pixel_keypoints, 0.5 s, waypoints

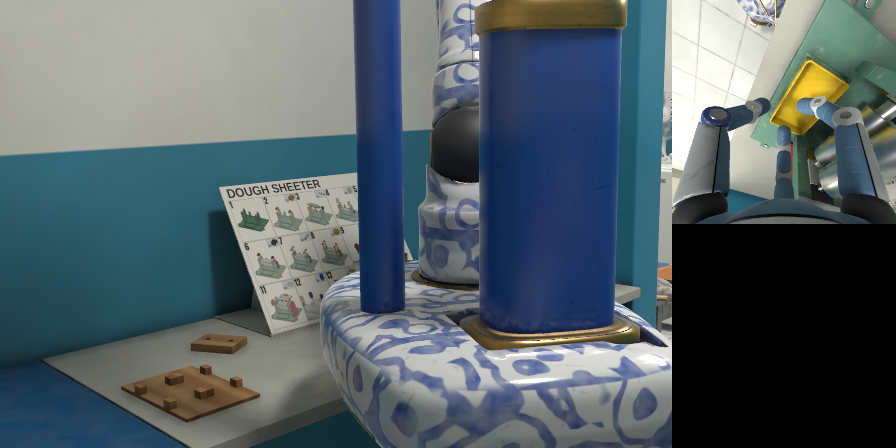R 231 115 1345, 11 98 15, -64 -5 76, 35, tips 0 -26 147, 22 13 147, -22 13 147. Base. Camera 407, -3 -99 -15

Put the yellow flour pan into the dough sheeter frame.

R627422486647526483620523487t500499500i502501500m498501500
